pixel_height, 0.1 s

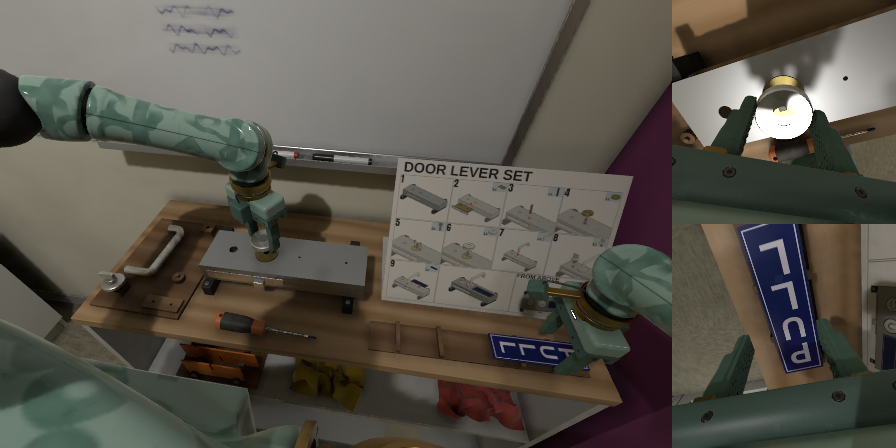R 390 527 241, 1 100 0, 15 0 99, 63. L -143 457 438, 0 100 1, 78 1 -62, 53. Base. Camera 584, 1 69 72, 100 -1 0

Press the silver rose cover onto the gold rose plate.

R555347057500500500500 L263240113499500500490 B500500500
